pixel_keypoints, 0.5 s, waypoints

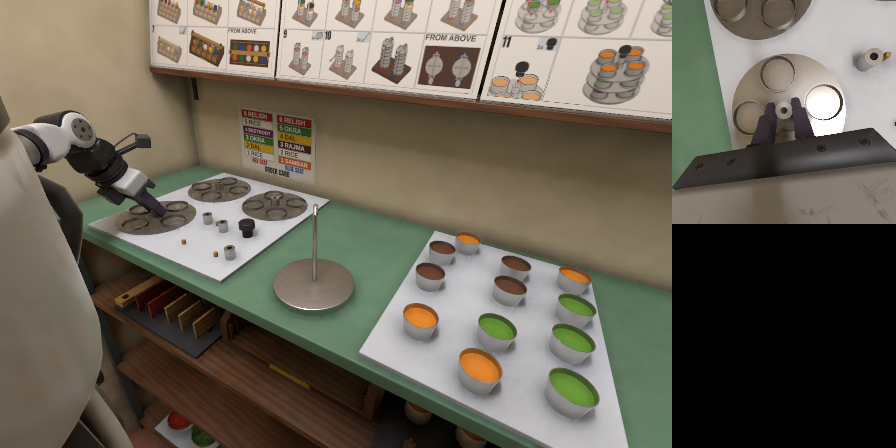R -406 -35 722, 21 52 82, 88 26 -39, 22. Camera 364, 5 -88 -48

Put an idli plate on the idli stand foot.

R278403464317456466326461472
